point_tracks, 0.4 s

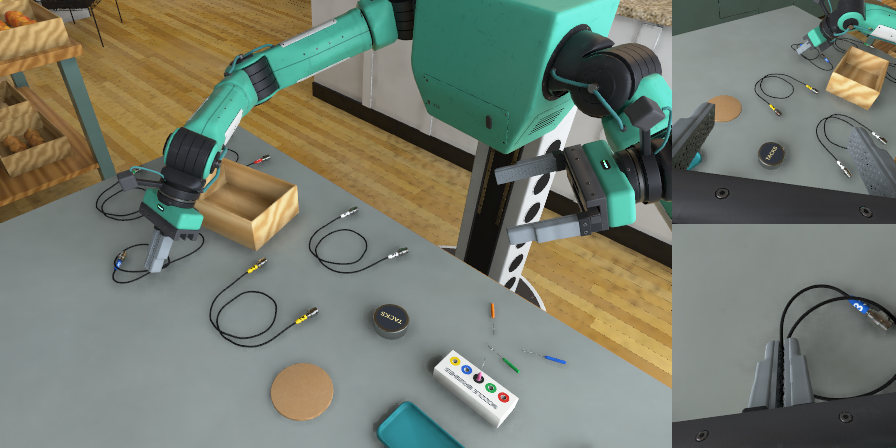R -320 70 863, -39 90 22, -73 -44 52, 3. L 216 -27 604, -92 21 34, 13 -64 76, 110. Camera 640, -1 -76 -65
0: (174.3, 200.6, 0.837)
1: (156.4, 265.8, 0.857)
2: (149.3, 259.5, 0.869)
10: (618.8, 177.8, 0.564)
11: (503.5, 171.9, 0.654)
12: (518.5, 236.2, 0.555)

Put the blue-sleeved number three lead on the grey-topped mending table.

0: (179.6, 208.6, 0.840)
1: (164.1, 275.5, 0.856)
2: (152.3, 265.0, 0.876)
10: (618.7, 177.5, 0.564)
11: (503.5, 171.7, 0.654)
12: (518.4, 235.9, 0.555)
